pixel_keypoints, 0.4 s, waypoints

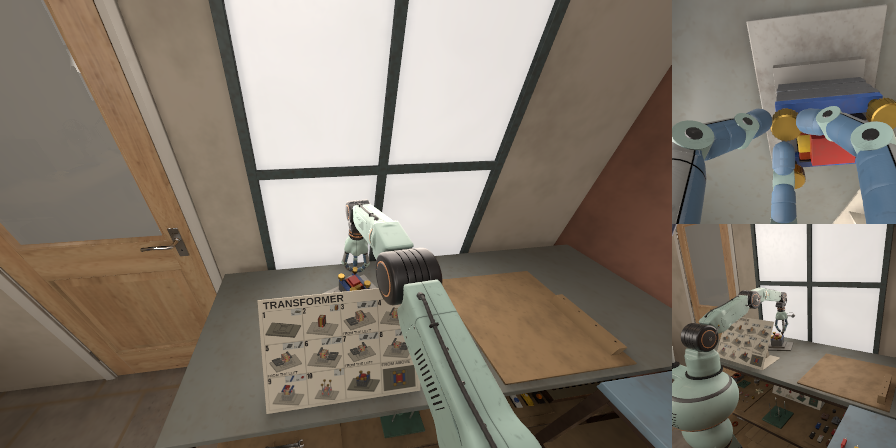R 76 169 885, 1 85 53, -9 53 -84, 22, tips 0 -19 147, 16 10 147, -16 9 147. Base. Camera 734, 0 -85 -53

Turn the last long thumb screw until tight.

R519528505518562495517568513t500507497i493496496m508496496 B500500500
